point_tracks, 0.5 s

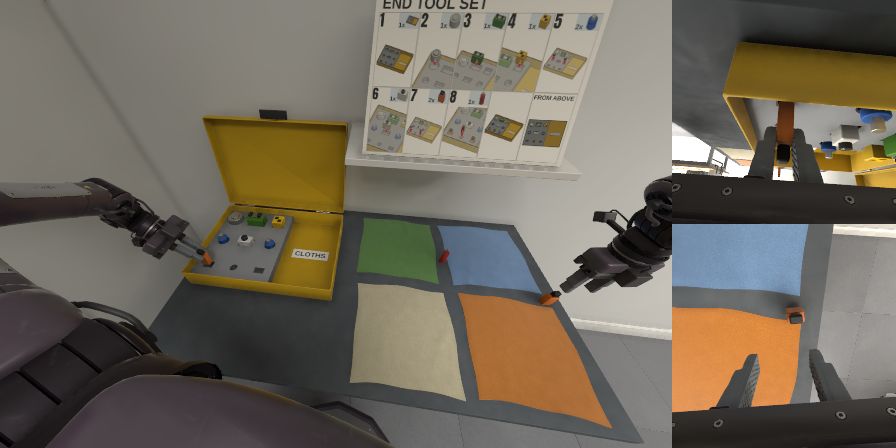R 570 146 523, 0 70 71, 100 -1 1, 50. L -392 88 650, 70 57 43, 13 -70 70, 15. Base. Head 22 45. Camera 608, 0 -71 -71
0: (626.7, 254.7, 0.437)
1: (564.3, 285.9, 0.523)
2: (594.1, 285.5, 0.523)
10: (156.8, 230.3, 0.598)
11: (203.2, 248.6, 0.662)
12: (196.5, 258.2, 0.638)
base: (0.000, 0.000, 0.000)
head: (0.382, 0.784)

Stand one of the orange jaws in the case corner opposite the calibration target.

0: (626.8, 254.8, 0.437)
1: (564.4, 285.9, 0.522)
2: (594.1, 285.6, 0.523)
10: (161.2, 235.9, 0.613)
11: (205.7, 253.9, 0.676)
12: (200.3, 261.9, 0.655)
